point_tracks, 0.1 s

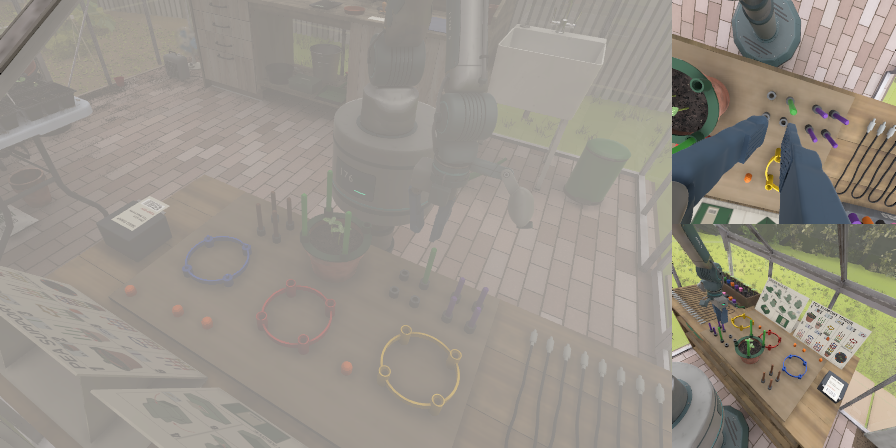R 194 16 778, -4 75 66, 86 36 -35, 21. Base. Camera 1533, 4 -75 -66
0: (445.1, 182.3, 0.699)
1: (421.6, 227.4, 0.785)
2: (441.2, 235.0, 0.771)
base: (0.000, 0.000, 0.000)

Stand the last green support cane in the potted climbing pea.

0: (452.2, 192.5, 0.715)
1: (428.8, 235.9, 0.801)
2: (448.3, 243.3, 0.786)
